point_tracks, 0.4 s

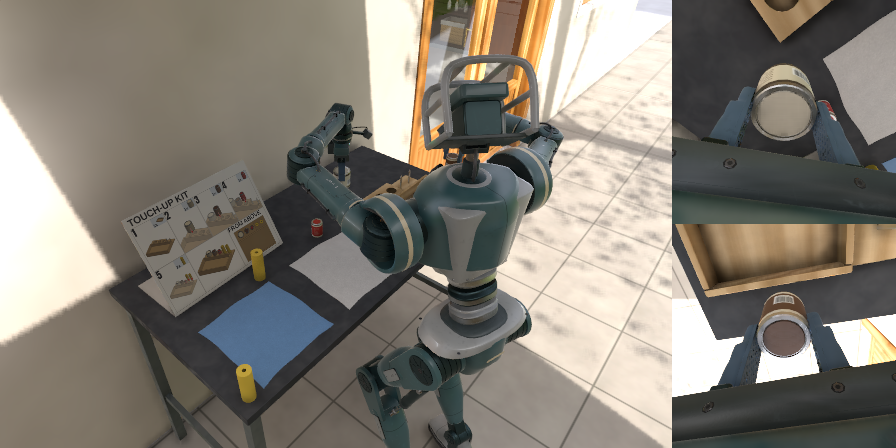R 425 -241 1749, 1 80 60, -79 -37 50, 44. L 20 -172 1600, 1 80 61, -2 61 -80, 55. Base. Camera 1014, -1 -80 -60
0: (456.6, 126.5, 1.677)
1: (459.9, 159.6, 1.733)
2: (443.8, 154.3, 1.765)
10: (340.8, 139.0, 1.527)
11: (340.7, 177.4, 1.570)
12: (341.0, 165.7, 1.630)
base: (0.000, 0.000, 0.000)

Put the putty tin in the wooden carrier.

0: (451.8, 128.6, 1.664)
1: (454.0, 161.4, 1.722)
2: (440.4, 156.9, 1.749)
10: (348.7, 140.9, 1.538)
11: (348.8, 178.2, 1.585)
12: (348.1, 168.1, 1.637)
